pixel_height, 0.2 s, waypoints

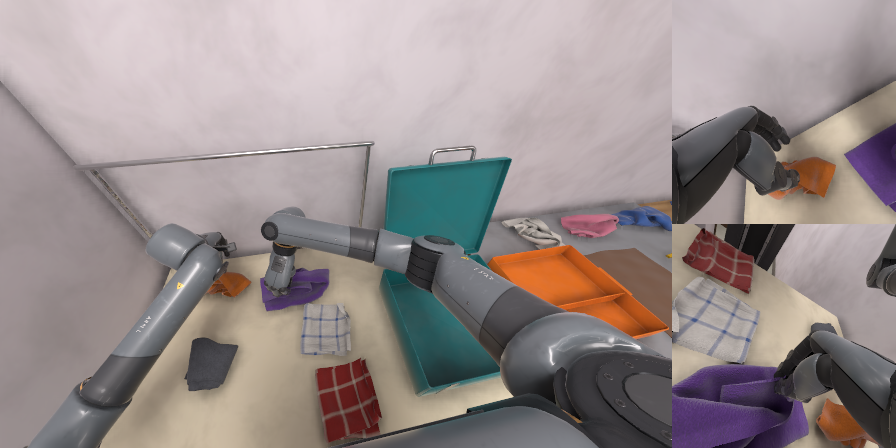R -148 613 341, -5 99 15, -32 13 -94, 0, tips 16 39 124, 24 53 125, 6 52 126, -13 48 121. L -322 527 377, 0 100 0, 32 0 -95, 40, tips 17 -19 123, 26 -75 125, 6 -75 125, -15 -75 121. Base. Head -10 45. Camera 683, 0 71 71, 100 0 0

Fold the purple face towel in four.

R289281094492531500500t504523491i499488495m500492497r500500500 L222260156500502500501t500500500i500501500m500501500r500501500 B500500500
